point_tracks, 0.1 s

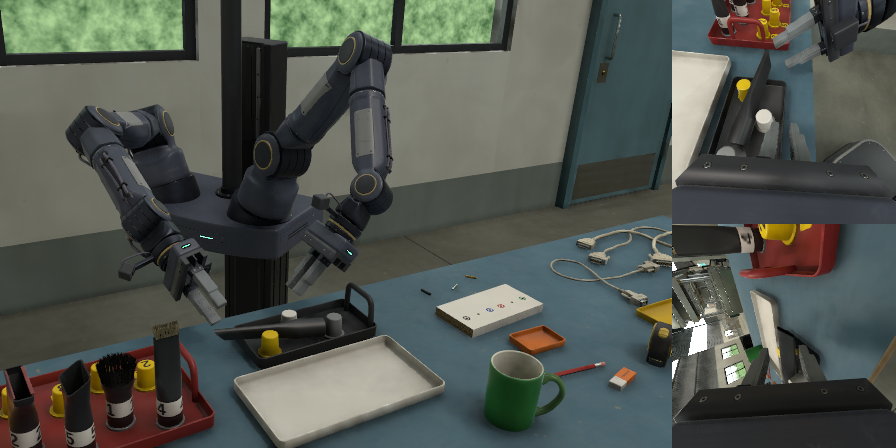R -208 148 1158, 63 69 -35, -31 64 70, 42. L -72 114 1243, -63 77 -8, -53 -34 78, 15. Camera 647, 5 -93 -37
0: (176.2, 259.3, 1.200)
1: (217.9, 298.3, 1.137)
2: (211.1, 318.3, 1.180)
10: (336.5, 234.1, 1.253)
11: (291.4, 280.5, 1.257)
12: (300.6, 288.3, 1.230)

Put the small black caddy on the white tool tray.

0: (176.5, 260.1, 1.200)
1: (218.3, 299.1, 1.136)
2: (211.5, 319.1, 1.179)
10: (335.8, 235.1, 1.254)
11: (290.7, 281.5, 1.257)
12: (299.8, 289.3, 1.230)
